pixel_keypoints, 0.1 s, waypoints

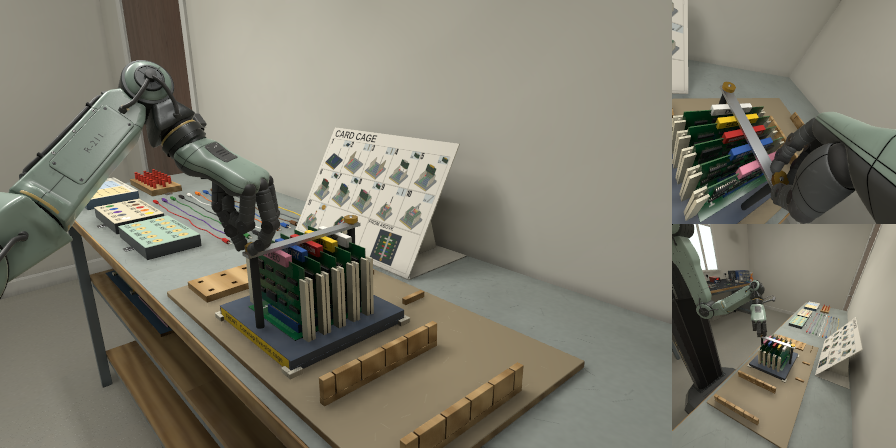R -132 26 770, 9 94 33, 94 3 -34, 10, tips 18 42 147, 33 71 150, 5 69 148, -13 52 68. Base. Camera 447, -4 -95 -32

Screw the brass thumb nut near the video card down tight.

R403409500404523501425525498t498497499i498501499m503506501r500500500 B499500500
